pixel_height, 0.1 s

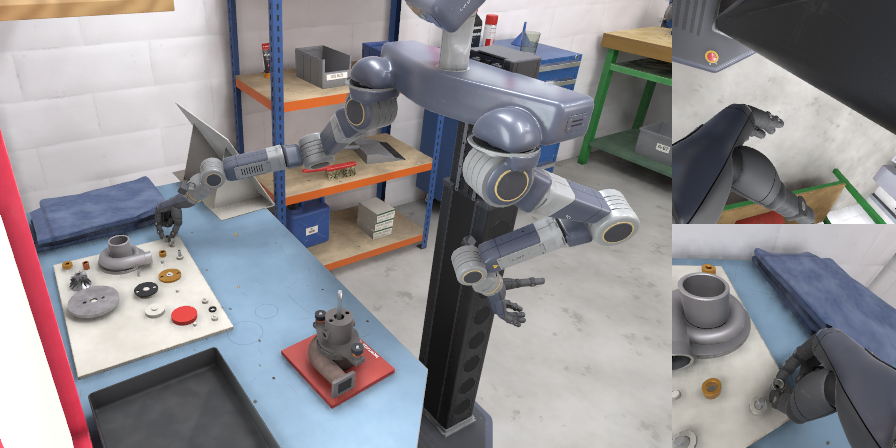R -466 841 1352, -14 95 -29, -95 -5 31, 3, tips 15 33 124, 16 60 125, 6 44 72, -10 40 64, -21 39 57. L 496 809 1063, 98 14 13, 17 -96 -23, 96, tips 15 12 123, 21 -106 124, 4 -106 125, -13 -107 122, -28 -104 102. Base. Camera 869, 2 50 86, 100 -3 0

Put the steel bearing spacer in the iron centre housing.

R165230046500499500497t501516495i502487495m500500497r500500497l501500498 L528295060500500500500 B500500500
